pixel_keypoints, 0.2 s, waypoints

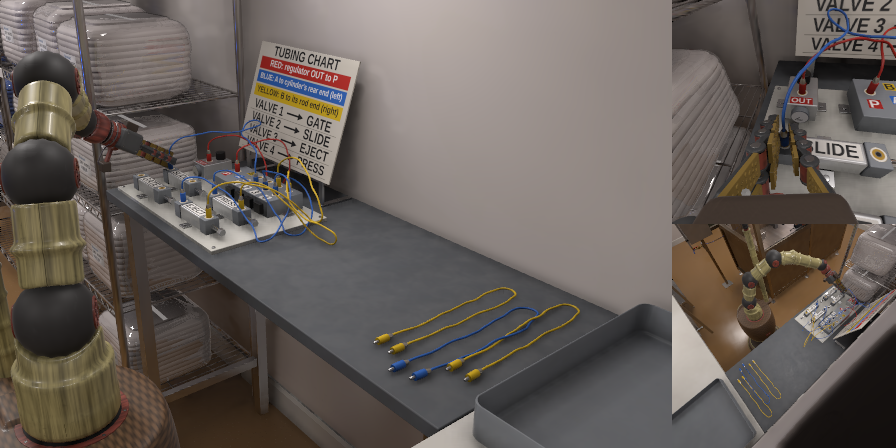R -448 -174 1843, 56 25 79, 75 26 -61, 12. Camera 635, 0 -92 -39

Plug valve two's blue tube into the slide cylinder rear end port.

R296378500326400502336404498
